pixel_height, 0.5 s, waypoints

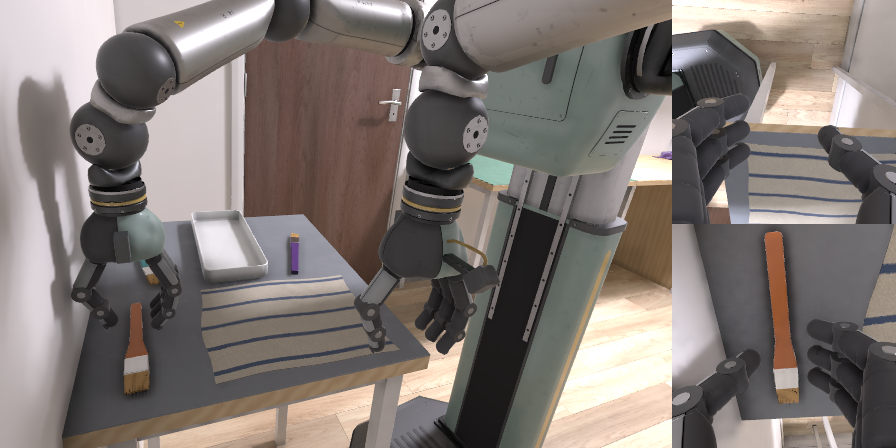R -239 328 461, 2 100 0, 91 -2 41, 38, tips 0 -29 144, 23 27 146, 0 27 146, -23 27 146. L 107 278 391, 0 100 0, -93 0 -36, 56, tips 0 38 145, 23 -36 147, 0 -36 147, -23 -36 147. Base. Camera 380, 3 36 93, 100 -9 0

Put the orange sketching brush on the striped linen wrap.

R134334015500500500495t500502501i500497501m500497501r500497501 L406332102500500500499t500500500i500500500m500500500r500500500 B500500500
